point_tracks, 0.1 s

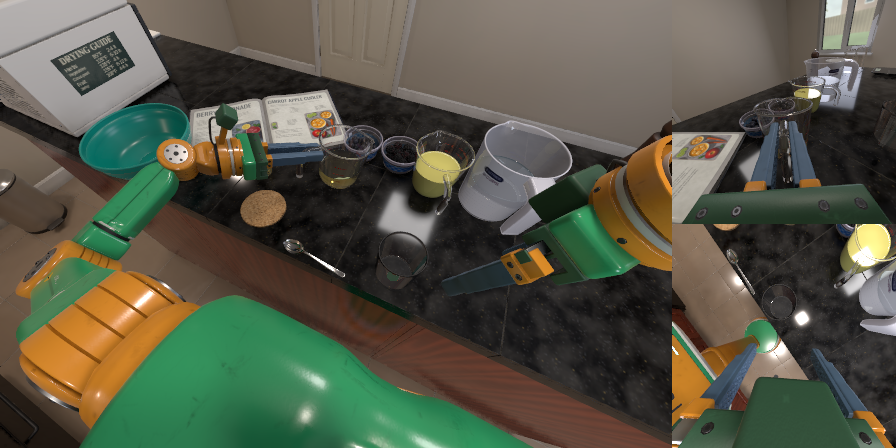R 165 50 276, -13 39 91, 91 -33 26, 80. L -42 -139 489, 90 -17 39, 37 79 -50, 13. Camera 458, 0 -53 -85
0: (607.0, 228.6, 0.167)
1: (449.5, 286.7, 0.263)
2: (517.9, 252.1, 0.290)
10: (249.4, 155.3, 0.442)
11: (316.4, 156.8, 0.481)
12: (310.8, 145.7, 0.497)

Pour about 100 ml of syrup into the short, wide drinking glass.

0: (607.1, 229.0, 0.167)
1: (449.5, 287.0, 0.263)
2: (517.9, 252.3, 0.290)
10: (242.6, 146.1, 0.424)
11: (312.5, 148.2, 0.461)
12: (309.6, 141.0, 0.472)
